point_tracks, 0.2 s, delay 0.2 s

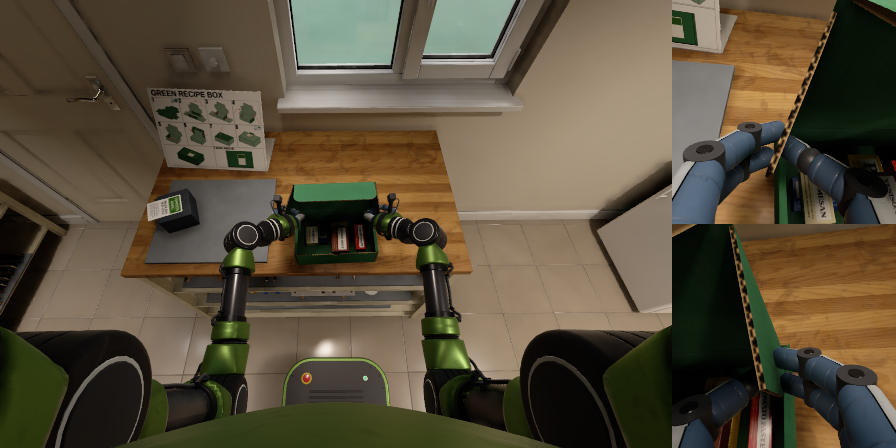R 133 -42 913, -10 -34 93, 99 -5 9, 0, tips 0 -14 144, 12 -1 142, -12 2 144. L -141 -39 910, 7 -36 93, 100 3 -7, 0, tips 0 4 143, 12 -7 146, -12 -14 145. Base. Head 0 60. Camera 1756, 0 -50 -87
0: (387.8, 222.6, 0.801)
1: (374.3, 209.7, 0.912)
2: (380.5, 209.4, 0.914)
3: (0.000, -0.014, 0.144)
4: (0.012, -0.001, 0.142)
5: (-0.012, 0.002, 0.144)
10: (280.6, 224.2, 0.798)
11: (293.3, 210.6, 0.909)
12: (287.0, 210.4, 0.910)
13: (0.000, 0.004, 0.143)
14: (0.012, -0.007, 0.146)
15: (-0.012, -0.014, 0.145)
base: (0.000, 0.000, 0.000)
head: (-0.001, 1.046)

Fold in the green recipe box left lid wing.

0: (374.8, 235.4, 0.810)
1: (366.8, 214.4, 0.913)
2: (373.1, 215.3, 0.915)
3: (0.000, 0.006, 0.135)
4: (0.012, -0.020, 0.129)
5: (-0.012, -0.009, 0.139)
10: (294.0, 236.6, 0.808)
11: (301.0, 215.2, 0.911)
12: (294.8, 216.3, 0.913)
13: (0.000, -0.016, 0.131)
14: (0.012, 0.014, 0.135)
15: (-0.012, 0.001, 0.139)
head: (-0.003, 1.046)
